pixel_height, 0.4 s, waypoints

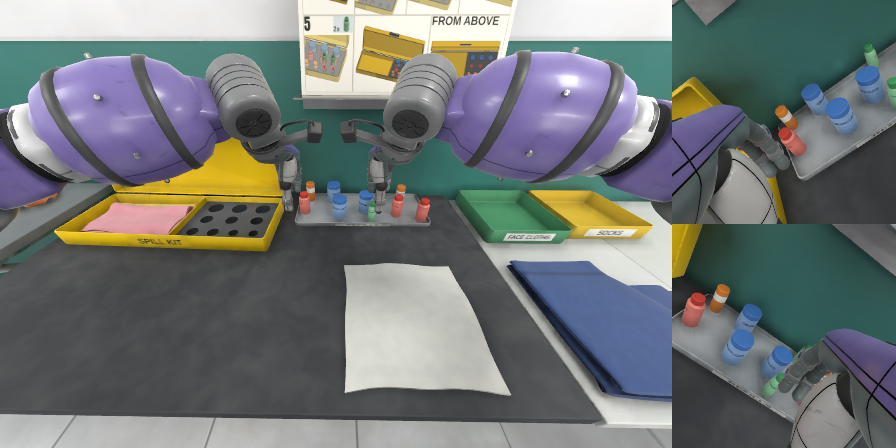R 83 241 402, 0 100 2, 2 -2 100, 60, tips 15 9 124, 21 84 125, 4 85 125, -12 85 122. L -92 241 405, 0 100 2, -1 2 -100, 60, tips 15 -9 124, 21 -84 125, 4 -84 126, -13 -85 122. Base. Head 0 38. Camera 414, 0 62 79, 100 0 0

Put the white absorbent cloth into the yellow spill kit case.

R375195173500500500501t500500500i500501500m500500500r500501500 L291195173500500500499t500500500i500500500m500500500r500500500 B497448500
